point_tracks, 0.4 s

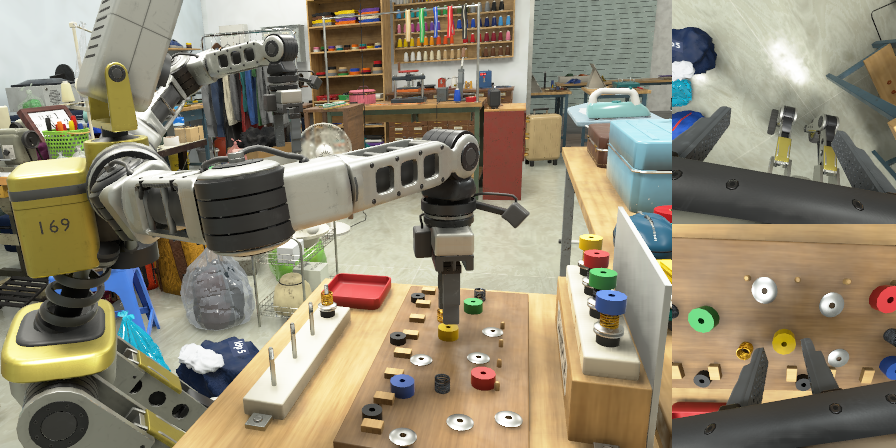R 153 113 749, 6 96 27, -6 27 -96, 37. L -109 -182 1261, 6 96 27, 38 23 -89, 110. Base. Camera 377, -6 -96 -27
0: (447.4, 221.2, 0.717)
1: (444.8, 297.8, 0.777)
2: (450.6, 315.6, 0.722)
10: (282.8, 89.1, 1.228)
11: (296.1, 146.2, 1.203)
12: (278.8, 140.3, 1.319)
base: (0.000, 0.000, 0.000)

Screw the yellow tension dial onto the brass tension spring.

0: (447.2, 240.7, 0.724)
1: (444.6, 315.1, 0.784)
2: (450.3, 334.0, 0.729)
